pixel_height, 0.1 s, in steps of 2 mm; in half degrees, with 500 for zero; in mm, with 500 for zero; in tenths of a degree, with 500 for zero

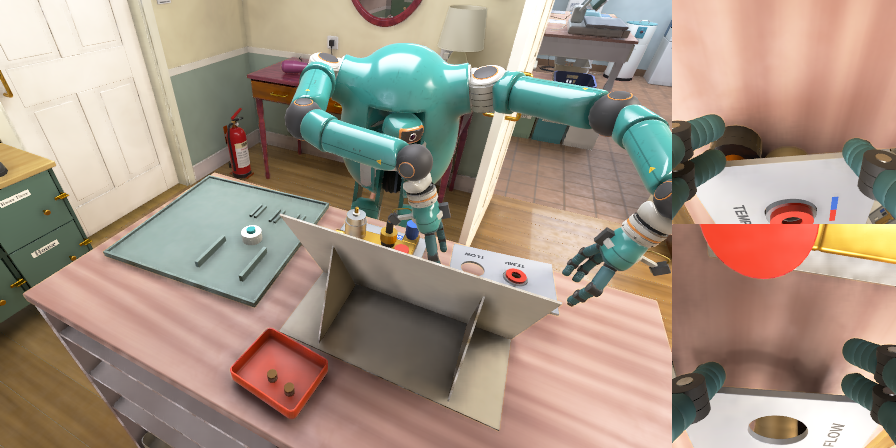R 236 548 607, 33 93 -15, 24 8 97, 69, tips 0 -44 146, 12 42 147, -12 43 147. L 486 531 510, -31 95 9, -48 -7 -88, 70, tips 0 44 145, 12 -43 147, -12 -43 147. Base. Camera 1460, 1 60 80, 100 -1 0

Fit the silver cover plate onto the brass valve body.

R441262450500500500501t500500500i500500500m500500500 L567290455499499499501t500500500i500500500m500500500 B500500500
